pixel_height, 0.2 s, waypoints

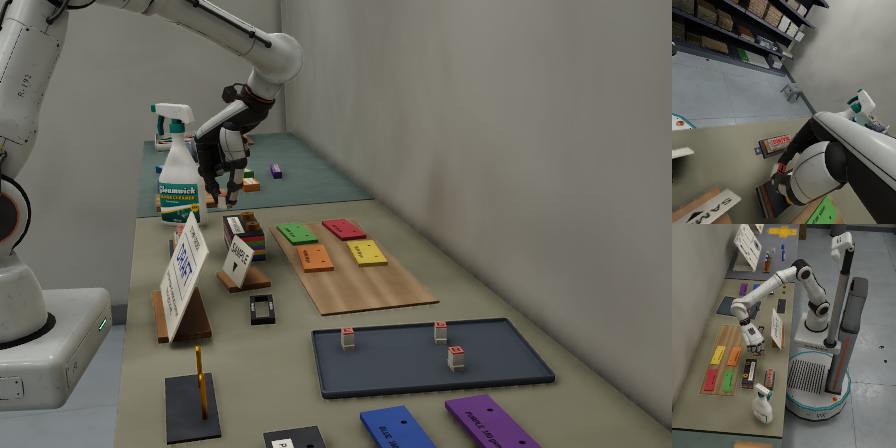R -226 321 1490, 0 100 -1, -80 1 60, 4, tips 22 50 176, 22 85 177, 9 64 89, -14 61 79, -31 59 72. Base. Camera 464, -1 25 97, 100 3 0

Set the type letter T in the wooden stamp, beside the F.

R199198118501451501496t501512497i502488496m500500500r500500500l501500501 B500499500
